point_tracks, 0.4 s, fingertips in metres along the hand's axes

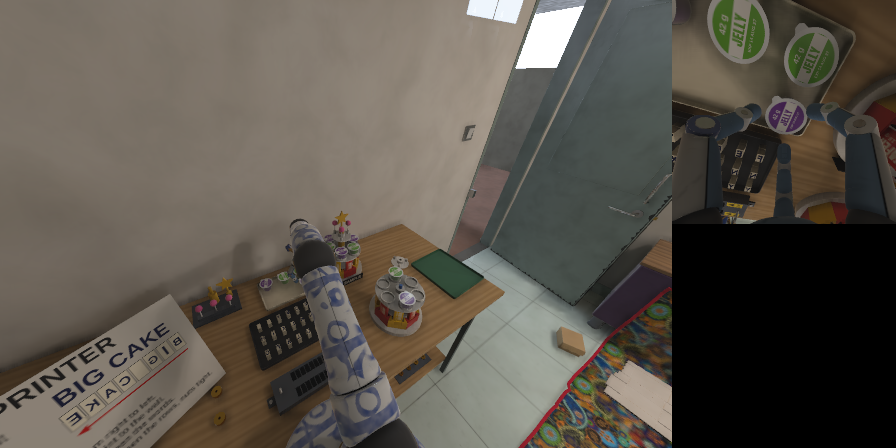R -130 227 948, 0 84 55, 94 -19 29, 59, tips 0 -38 147, 33 18 147, -33 19 147. Base. Camera 769, 0 -84 -55
0: (301.9, 255.2, 0.883)
1: (295.0, 279.2, 0.937)
2: (313.3, 274.2, 0.960)
3 thumb: (0.000, -0.038, 0.147)
4 index: (0.033, 0.018, 0.147)
5 middle: (-0.033, 0.019, 0.147)
base: (0.000, 0.000, 0.000)

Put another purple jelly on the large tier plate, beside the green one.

0: (302.9, 259.0, 0.897)
1: (296.2, 282.3, 0.951)
2: (313.4, 277.6, 0.974)
3 thumb: (0.000, -0.035, 0.147)
4 index: (0.031, 0.017, 0.147)
5 middle: (-0.030, 0.017, 0.147)
